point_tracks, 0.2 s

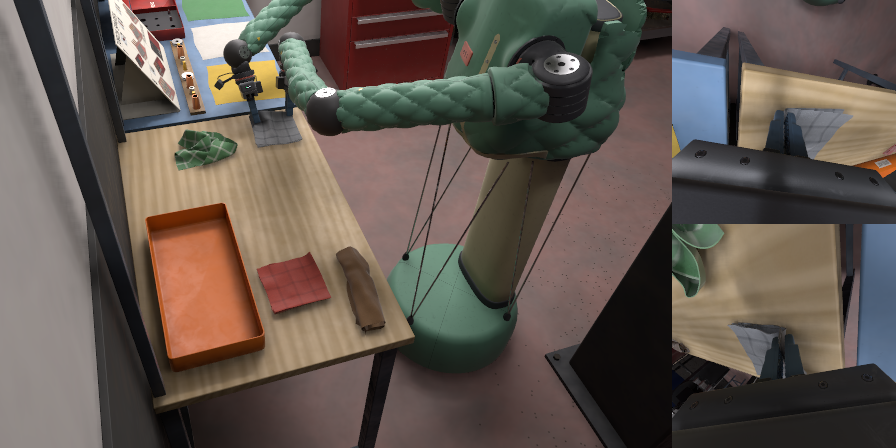R -258 -339 1895, 23 92 31, -22 -27 94, 5. L -155 -370 1933, -7 92 38, 36 38 -85, 4. Base. Camera 2011, 5 -69 -72
0: (244.7, 81.1, 1.857)
1: (255.6, 118.5, 1.883)
2: (254.9, 117.7, 1.907)
10: (289.5, 73.8, 1.887)
11: (289.1, 111.7, 1.923)
12: (287.0, 110.1, 1.943)
base: (0.000, 0.000, 0.000)

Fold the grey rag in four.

0: (244.4, 81.4, 1.857)
1: (255.5, 118.8, 1.879)
2: (254.6, 117.7, 1.912)
10: (289.2, 73.8, 1.887)
11: (289.5, 112.0, 1.918)
12: (286.5, 109.9, 1.947)
